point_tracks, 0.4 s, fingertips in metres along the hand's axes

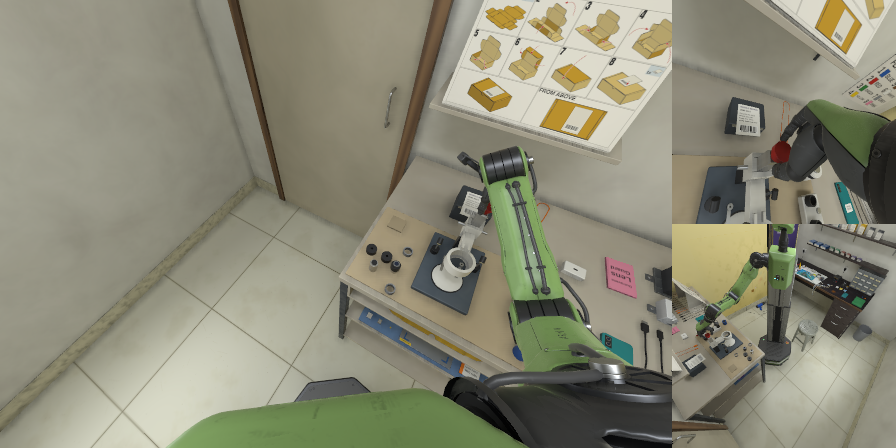R 400 -48 708, 1 59 81, 85 -43 30, 23, tips 12 21 124, 18 73 126, 7 44 70, -10 41 62. Base. Camera 801, 0 -58 -82
0: (510.8, 170.7, 0.611)
1: (481.7, 208.1, 0.702)
2: (492.8, 201.4, 0.714)
3 thumb: (0.012, 0.021, 0.124)
4 index: (0.018, 0.073, 0.126)
5 middle: (0.007, 0.044, 0.070)
6 ring: (-0.010, 0.041, 0.062)
base: (0.000, 0.000, 0.000)

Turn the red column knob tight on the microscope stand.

0: (510.9, 170.7, 0.610)
1: (484.5, 206.6, 0.704)
2: (490.4, 203.0, 0.711)
3 thumb: (0.000, 0.037, 0.125)
4 index: (0.031, 0.058, 0.125)
6 ring: (-0.010, 0.041, 0.063)
base: (0.000, 0.000, -0.001)
